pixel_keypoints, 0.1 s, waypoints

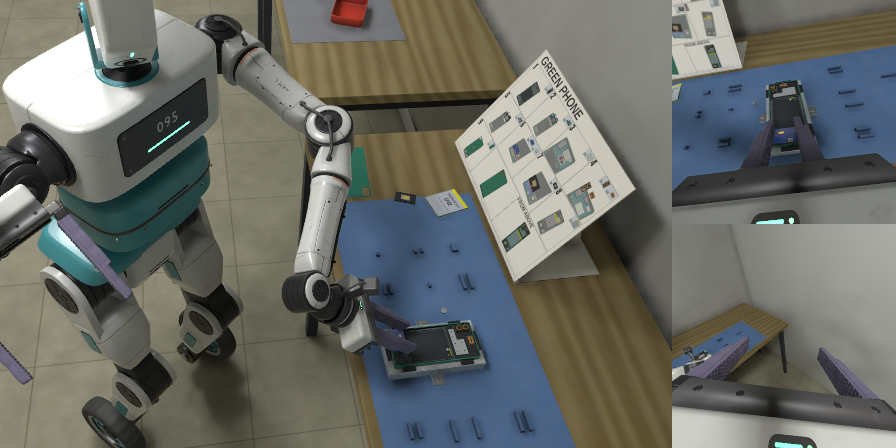R -300 122 758, 65 75 7, -69 63 -37, 128. L 126 206 1219, 67 37 64, 17 76 -63, 37. Base. Camera 1102, 9 -65 -75

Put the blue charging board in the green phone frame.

L523641505569686507562650504 B499500500
